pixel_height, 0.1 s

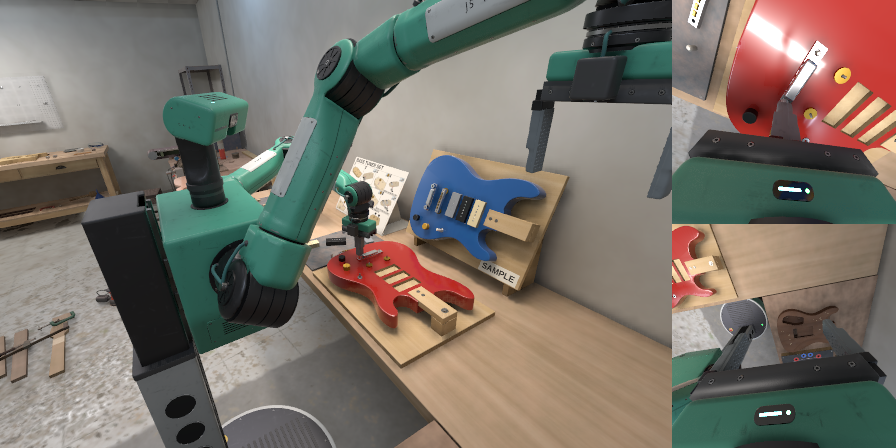R 271 112 346, 0 100 0, 49 0 -87, 110. L 47 550 973, 0 100 0, 76 0 -65, 0. Base. Camera 655, -3 41 91, 100 6 0

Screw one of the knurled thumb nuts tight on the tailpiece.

R589171543500500500500 L359250105500445500500 B500500500
